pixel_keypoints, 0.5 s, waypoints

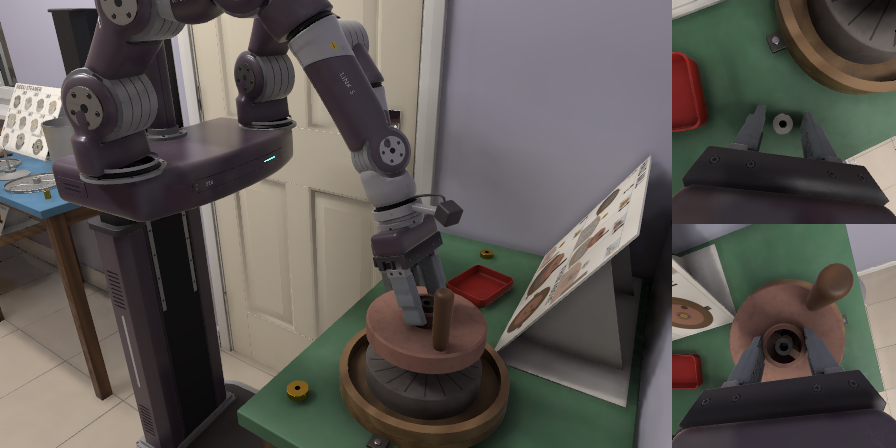R 128 115 656, 31 94 15, -64 32 -70, 56. L 139 146 887, 18 98 1, -92 17 -35, 50. Base. Camera 515, -1 -91 -41

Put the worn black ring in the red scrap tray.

R544438431585555423555582433 L561503479555603479588591479 B500500500
